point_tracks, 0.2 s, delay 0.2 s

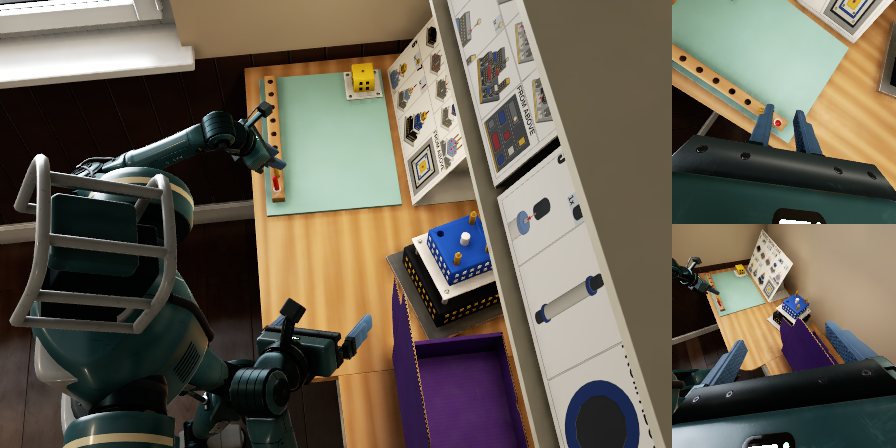R -11 143 1201, 42 -34 84, 90 5 -42, 110. L -133 -147 1797, 49 21 85, 47 76 -46, 28. Base. Camera 1623, -1 -51 -86
0: (290.8, 357.7, 1.100)
1: (289.6, 314.3, 1.229)
2: (367.9, 323.3, 1.173)
10: (243.7, 141.7, 1.695)
11: (280.0, 165.3, 1.786)
12: (270.6, 149.7, 1.808)
base: (0.000, 0.000, 0.000)

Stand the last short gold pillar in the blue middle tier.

0: (290.8, 357.6, 1.100)
1: (289.6, 314.3, 1.229)
2: (368.0, 323.3, 1.173)
10: (231.7, 144.7, 1.735)
11: (266.9, 166.1, 1.828)
12: (256.5, 151.4, 1.849)
